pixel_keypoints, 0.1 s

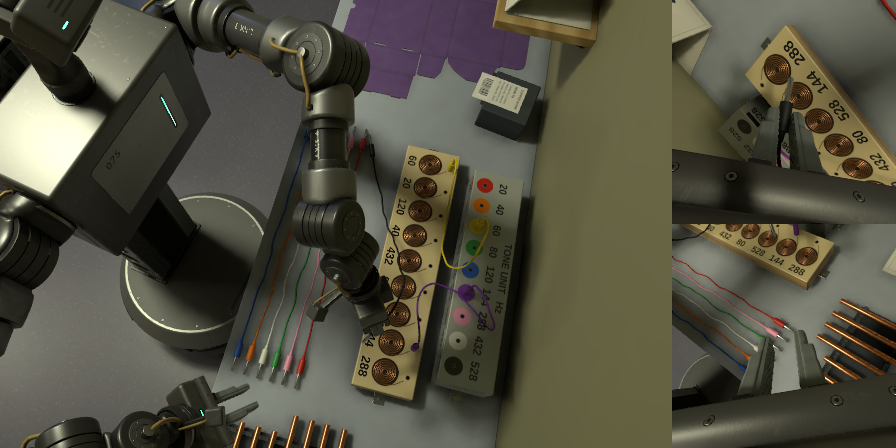R -150 290 880, 58 -4 81, 50 81 -31, 22. L 72 183 964, 24 63 73, -27 -68 68, 12. Base. Camera 1138, 0 -36 -93

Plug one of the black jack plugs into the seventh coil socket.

R351797500 L531585490551630484552644492 B500500500
